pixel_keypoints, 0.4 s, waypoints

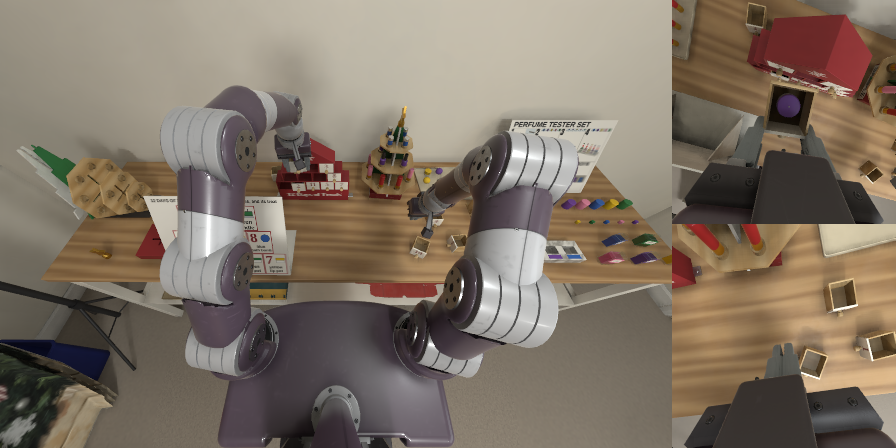R 270 -29 775, -1 22 98, 100 0 1, 3. L -122 -186 717, -3 32 95, 99 -10 7, 52. Base. Head 0 57. Camera 788, 0 -54 -84

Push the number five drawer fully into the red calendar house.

R591470500572486500582486500 L463422672475446646459449648 B500500500
